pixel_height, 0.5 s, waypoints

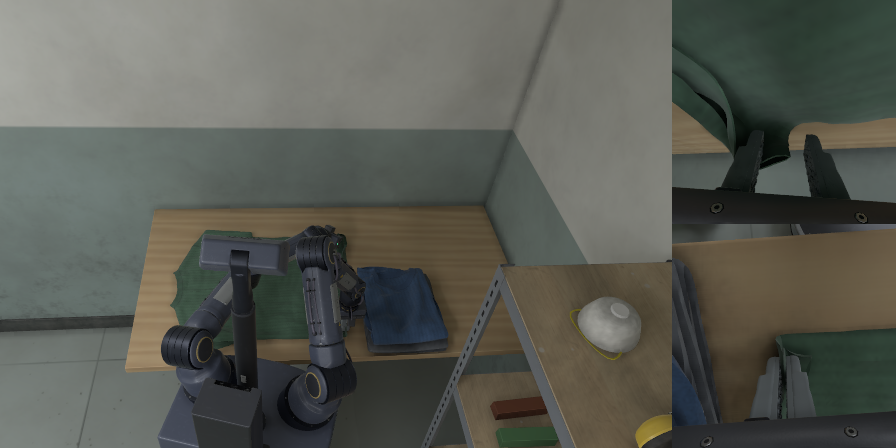R 158 1573 1118, 0 100 0, -99 0 -13, 4. L 122 1568 1542, 41 62 67, -85 0 53, 35. Base. Camera 1603, 6 70 72, 100 -8 0

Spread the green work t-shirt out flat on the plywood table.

R344326030501500500496 L340234045500499499500
